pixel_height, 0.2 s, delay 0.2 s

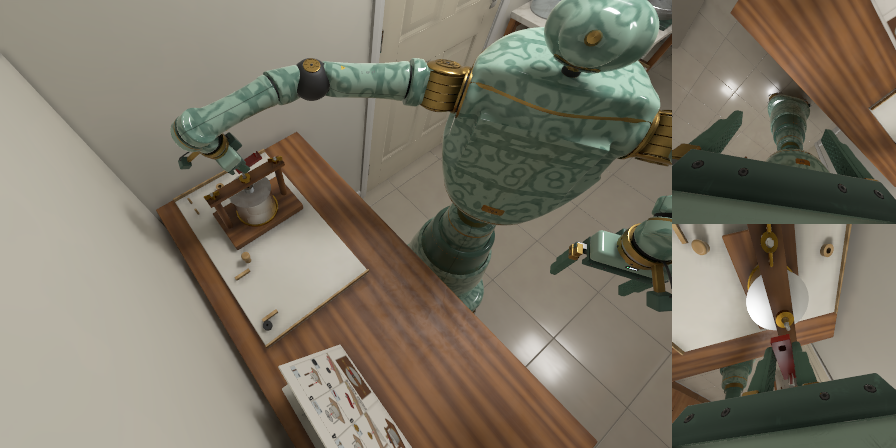R -271 720 594, 20 93 31, -63 -12 76, 23. L 464 619 227, 0 100 1, -93 0 36, 110. Base. Camera 1004, -2 87 49, 100 2 0

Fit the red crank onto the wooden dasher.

R241166261502502499477 L589277386 B500500500
